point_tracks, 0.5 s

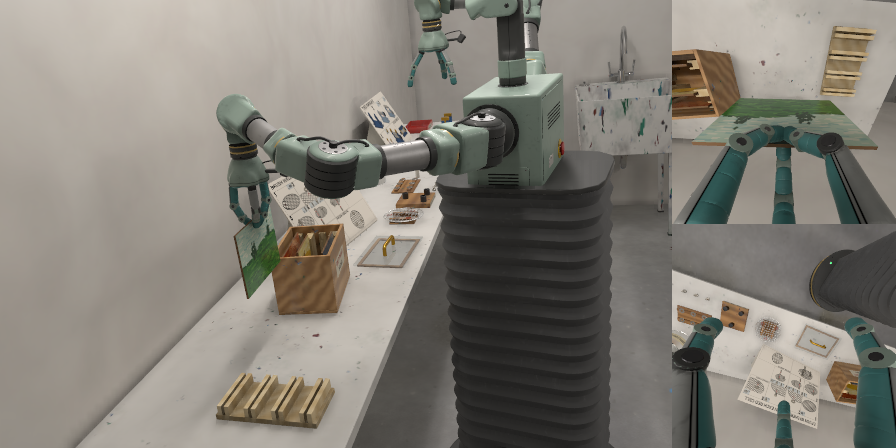R 317 -457 2022, 13 93 34, -47 36 -81, 142, tips 0 -82 147, 71 41 147, -71 41 147. L -179 -6 1423, 11 93 34, 28 30 -91, 0, tips 0 6 145, 5 -3 145, -10 -6 146. Base. Camera 786, -13 -93 -34
0: (432.0, 39.5, 1.982)
1: (443.5, 74.1, 2.088)
2: (426.0, 83.1, 1.957)
3: (0.000, -0.082, 0.147)
4: (0.071, 0.041, 0.147)
5: (-0.071, 0.041, 0.147)
10: (245.8, 168.5, 1.382)
11: (255.2, 221.7, 1.414)
12: (253.7, 219.1, 1.432)
13: (0.000, 0.006, 0.145)
14: (0.005, -0.003, 0.145)
15: (-0.010, -0.006, 0.146)
base: (0.000, 0.000, 0.000)

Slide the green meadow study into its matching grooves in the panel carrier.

0: (432.2, 39.5, 1.982)
1: (443.6, 74.2, 2.088)
2: (426.1, 83.2, 1.957)
10: (277.8, 148.2, 1.519)
11: (286.8, 198.1, 1.543)
12: (282.4, 193.8, 1.580)
13: (0.000, -0.013, 0.132)
14: (-0.020, 0.011, 0.124)
15: (0.017, 0.010, 0.125)
